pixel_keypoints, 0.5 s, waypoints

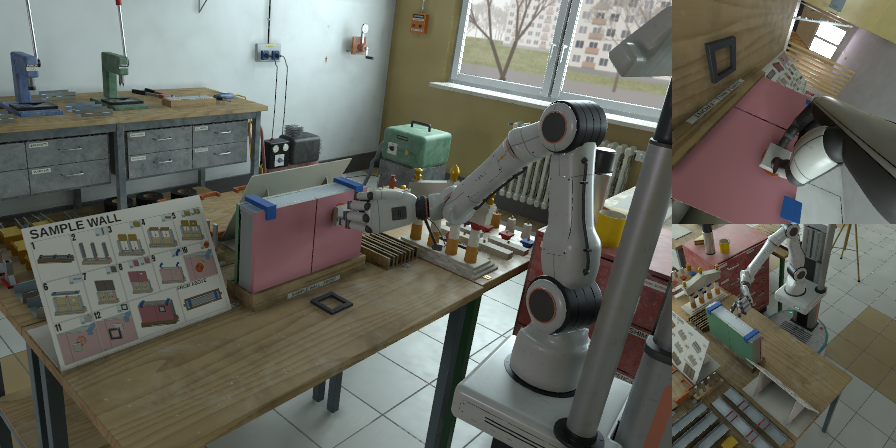R 36 -17 1574, -71 -6 70, -70 19 -69, 10, tips 22 44 176, 22 90 177, 9 62 105, -14 57 94, -30 56 85. Base. Camera 759, 9 -93 -36

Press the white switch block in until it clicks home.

R542491508514485509504489506t500498501i499502501m500500500r500500500l500500500 B501500500
